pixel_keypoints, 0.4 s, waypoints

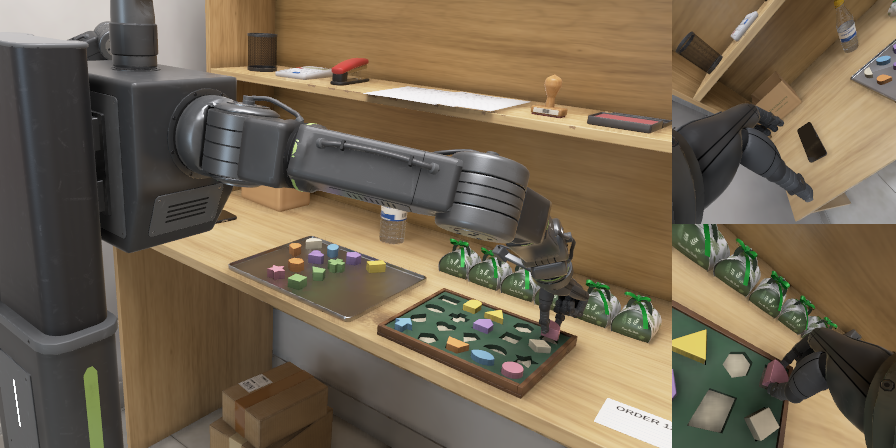R 380 175 1098, -5 94 34, 79 -16 59, 14, tips 12 20 105, 12 55 106, 6 37 55, -8 35 49, -18 34 45. L -403 -234 1427, -5 94 33, -66 22 -72, 81, tips 13 10 103, 18 -89 104, 3 -90 105, -11 -90 102, -24 -88 86. Base. Camera 552, 5 -94 -33

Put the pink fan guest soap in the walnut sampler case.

R724563505709659508715654500t500510498i501490498m500500500r500498501l500500500 L321266500 B500500500
